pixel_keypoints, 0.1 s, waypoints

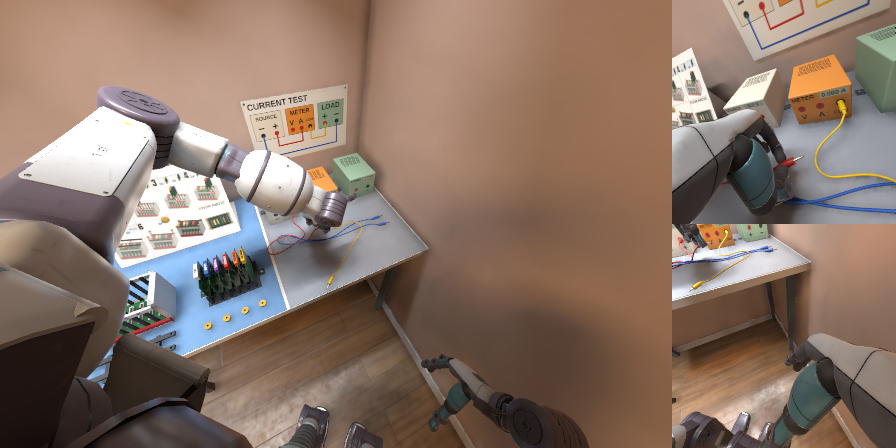R 255 447 598, -54 68 50, 25 -44 86, 119, tips 21 -14 152, 30 130 154, 6 130 154. L -64 15 881, 11 57 82, 76 48 -44, 0, tips 24 -45 132, 28 -70 135, 9 -56 79. Base. Head 19 49. Camera 723, 0 -65 -76

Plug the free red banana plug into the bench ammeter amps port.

R631725500597794500591709500t500500500i500500500m500500500 L479463481492495475485493479t500497499i500504498m500500500 B500500500 E498500
